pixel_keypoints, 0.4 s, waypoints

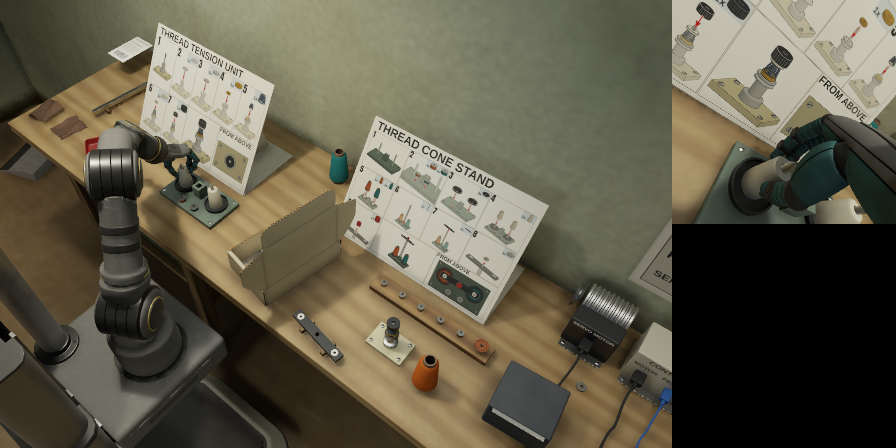R -388 -134 1455, -2 60 80, 81 -46 36, 21, tips 12 21 104, 20 55 105, 5 55 105. Base. Camera 1108, 0 -63 -78

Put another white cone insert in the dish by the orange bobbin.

R337365494338423493355411495t500497500i499504500m500503500 B500500500
